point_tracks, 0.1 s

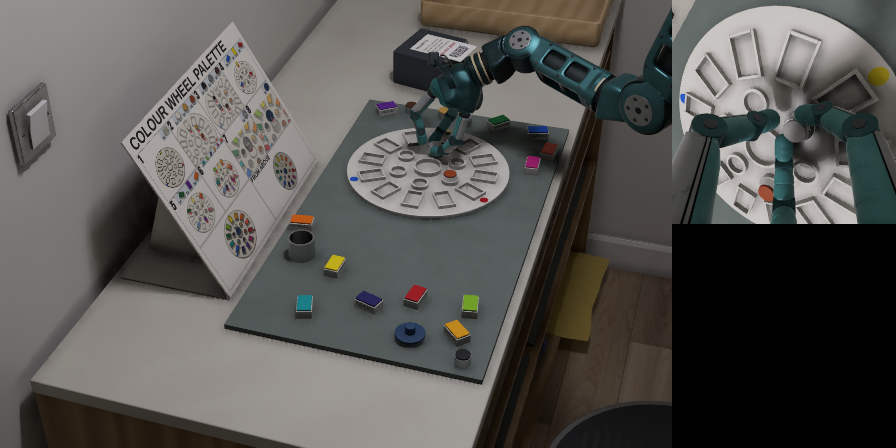R 172 -151 2046, -39 75 54, 92 31 23, 19, tips 0 -13 149, 17 10 151, -18 10 151. Base. Camera 1121, -3 -81 -58
0: (458.7, 87.1, 1.981)
1: (419.5, 136.9, 2.041)
2: (439.0, 144.0, 2.050)
3: (0.000, -0.013, 0.149)
4: (0.017, 0.010, 0.151)
5: (-0.018, 0.010, 0.151)
base: (0.000, 0.000, 0.000)

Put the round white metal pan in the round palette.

0: (458.6, 86.9, 1.981)
1: (423.2, 138.1, 2.043)
2: (435.3, 142.6, 2.048)
3: (0.000, -0.013, 0.148)
4: (0.008, 0.005, 0.147)
5: (-0.009, 0.004, 0.147)
